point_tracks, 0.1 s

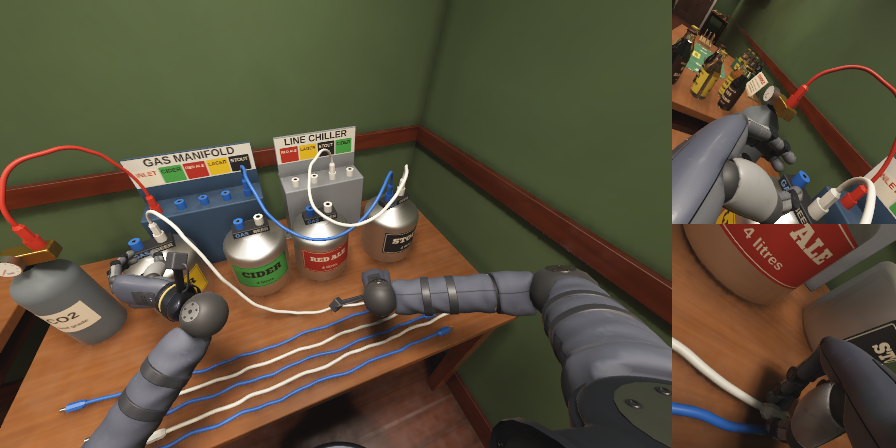R 112 211 748, 23 65 73, -11 -72 68, 10, tips 12 22 125, 23 47 124, 6 47 125, -10 41 61, -21 40 55. L -399 67 519, -45 -47 76, 89 -19 41, 23, tips 15 -28 124, 24 -66 125, 6 -65 125, -10 -40 66, -21 -39 59. Base. Camera 683, 0 -74 -68
0: (367.3, 273.8, 0.661)
1: (373.7, 298.7, 0.738)
2: (371.6, 289.5, 0.758)
3: (0.012, 0.022, 0.125)
4: (0.023, 0.047, 0.124)
5: (0.006, 0.047, 0.125)
6: (-0.010, 0.041, 0.061)
7: (-0.021, 0.040, 0.055)
10: (131.9, 295.5, 0.427)
11: (154.1, 253.2, 0.528)
12: (129.0, 258.2, 0.510)
13: (0.015, -0.028, 0.124)
14: (0.024, -0.066, 0.125)
15: (0.006, -0.065, 0.125)
16: (-0.010, -0.040, 0.066)
17: (-0.021, -0.039, 0.059)
base: (0.000, 0.000, 0.000)

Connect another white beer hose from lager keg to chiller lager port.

0: (366.9, 273.3, 0.658)
1: (373.1, 296.6, 0.739)
2: (371.7, 290.4, 0.753)
3: (0.016, 0.036, 0.123)
4: (0.022, 0.044, 0.123)
5: (0.006, 0.045, 0.123)
10: (132.8, 294.9, 0.429)
11: (154.8, 252.8, 0.529)
12: (129.6, 257.8, 0.512)
17: (-0.022, -0.039, 0.058)
